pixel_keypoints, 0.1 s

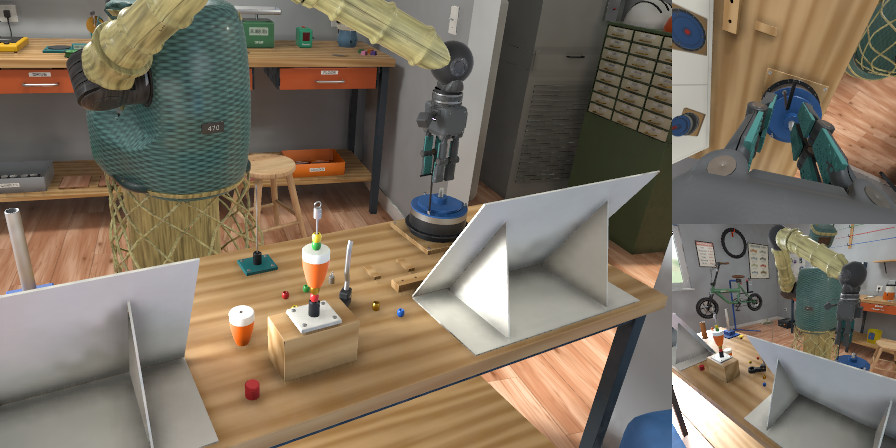R 225 -119 1254, -4 90 44, -45 -41 79, 31. Camera 613, 5 -90 -44

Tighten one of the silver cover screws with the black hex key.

R607338500612427488587408510
